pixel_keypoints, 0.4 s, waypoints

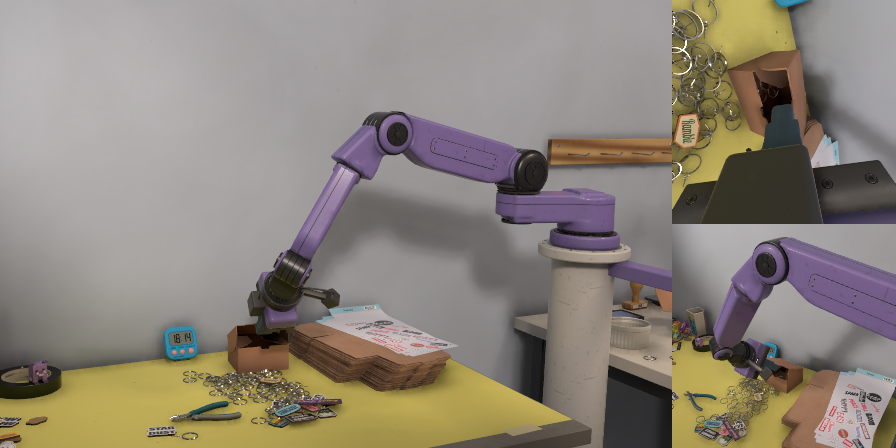R -128 184 1525, -28 53 80, -20 -85 49, 0. Camera 497, 2 -99 -15

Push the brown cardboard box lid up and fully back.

R442614505428667504426652504
